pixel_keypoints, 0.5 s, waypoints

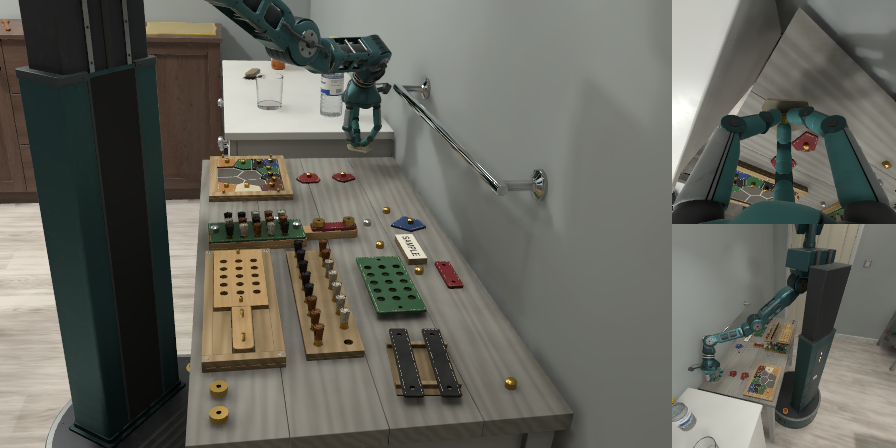R 58 -212 1632, -4 90 43, 25 43 -87, 8, tips 0 -12 152, 11 6 152, -10 6 152. Base. Camera 576, 5 -90 -43

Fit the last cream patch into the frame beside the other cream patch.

R528244473523316472525320476t500505498i493496496m507496496 B500500500
